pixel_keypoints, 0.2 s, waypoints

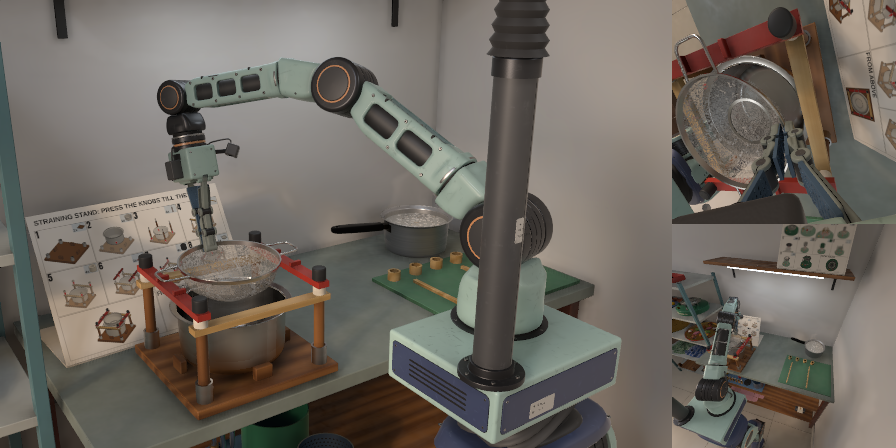R -249 34 1399, 17 98 9, -55 2 83, 2. Base. Camera 1551, 1 -95 -32

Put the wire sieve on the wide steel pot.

R360444505374533504372533501
